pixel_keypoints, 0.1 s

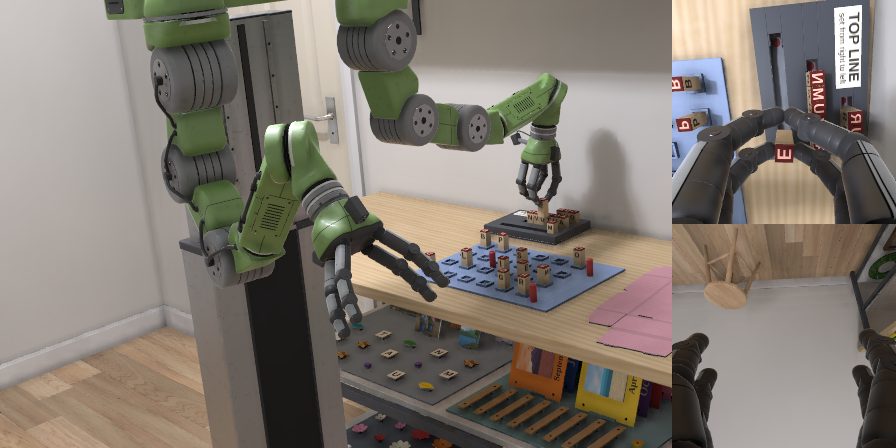R 72 100 1182, 52 79 -34, 77 -25 59, 126, tips 18 -74 147, 18 74 147, -18 74 147, -18 -74 147. L 478 -66 2222, -1 91 41, 80 -24 54, 0, tips 18 6 146, 18 -7 145, -18 -14 147, -18 16 147. Base. Camera 1518, -10 -95 -28

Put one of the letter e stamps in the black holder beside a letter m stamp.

R505506500511644500596590500 L703399503701468503695471502t500499499i500503499m500507498r500493498
